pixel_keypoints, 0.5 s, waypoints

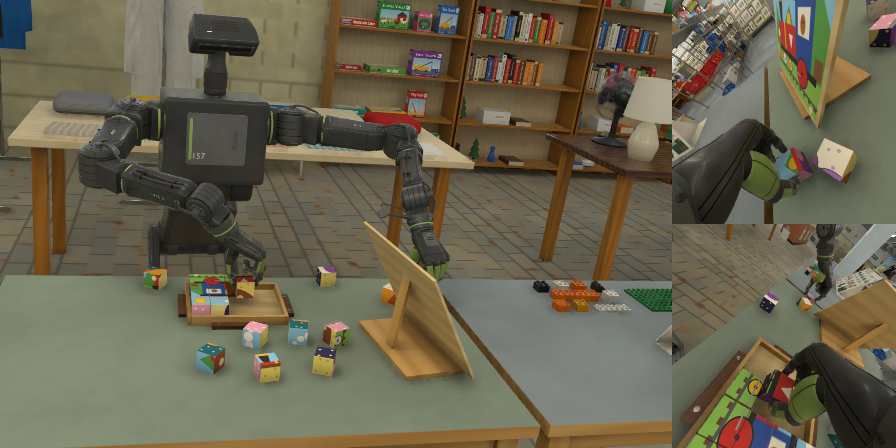R -208 130 1648, -13 92 36, 96 3 27, 22, tips 15 20 125, 15 72 125, 6 44 69, -10 41 61, -22 40 55. L 210 155 1762, -11 94 33, -44 -34 83, 25, tips 15 -18 125, 15 -74 126, 7 -43 74, -10 -40 66, -22 -39 59. Base. Camera 742, 11 -94 -33

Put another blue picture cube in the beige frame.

R414522508401592508416593507t500500500i500500500m500500500r500500500l500500500 L591528501581592497586598505t500496500i500507498m500500497r500500497l501500498 B500500500
